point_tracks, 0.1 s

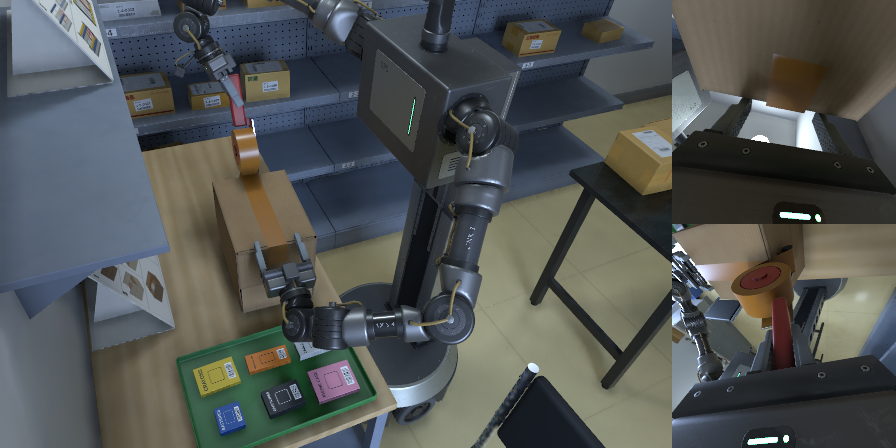R -254 -315 1383, 46 80 38, -34 -24 91, 22. L -135 44 1242, -33 -83 46, -93 20 -30, 85. Base. Camera 1123, 6 -73 -68
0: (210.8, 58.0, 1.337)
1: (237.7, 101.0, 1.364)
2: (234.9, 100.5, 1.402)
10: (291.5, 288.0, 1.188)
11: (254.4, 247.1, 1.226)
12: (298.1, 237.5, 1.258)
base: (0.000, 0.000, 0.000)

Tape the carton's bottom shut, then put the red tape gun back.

0: (210.4, 58.2, 1.339)
1: (237.0, 100.8, 1.371)
2: (235.7, 100.9, 1.389)
10: (291.6, 288.6, 1.190)
11: (254.4, 248.1, 1.230)
12: (298.0, 238.4, 1.262)
